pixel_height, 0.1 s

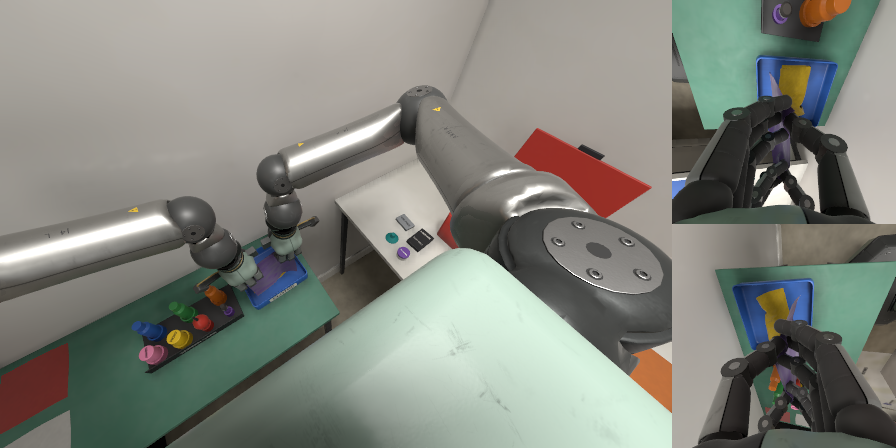R -148 612 334, -18 98 13, 57 21 -80, 0, tips 0 -7 145, 23 -1 145, 0 8 149, -23 -4 145. L -237 615 266, -7 98 21, -59 -20 78, 0, tips 0 7 145, 23 -1 145, 0 -9 148, -23 0 145. Base. Camera 808, 0 82 57, 100 0 0

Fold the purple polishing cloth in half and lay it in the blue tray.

R283249192501500501501t500510496i500500500m500489496r500500500 L247272189t500491496i500500500m500510496r500499500 B500500500
